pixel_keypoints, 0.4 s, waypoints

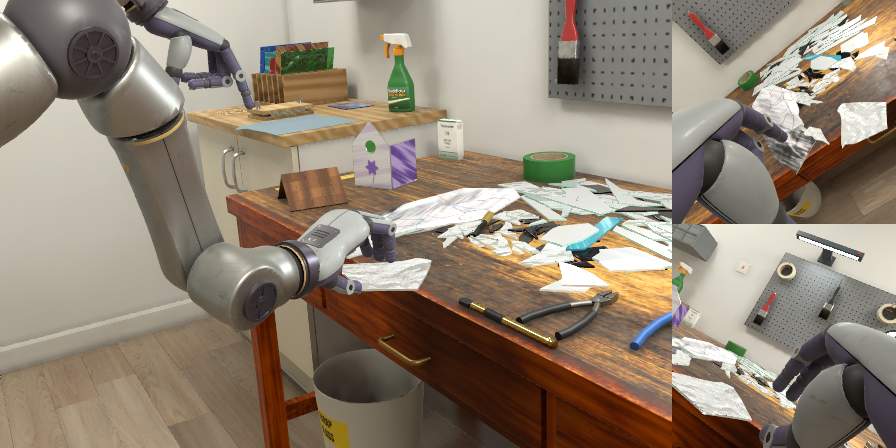R 34 57 933, 45 45 77, 44 -86 25, 35, tips 17 26 137, 25 77 138, 5 77 138, -14 78 134. L -192 -179 1064, 8 96 28, -87 20 -44, 71, tips 17 12 136, 28 -114 137, 5 -37 99, -11 -31 88. Camera 392, -8 -96 -28

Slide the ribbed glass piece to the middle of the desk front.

R452612605508633602513583585t500500500i500500500m500500500r500500500 L361198500341327499401315501t500500500i500500500m500500500r500500500
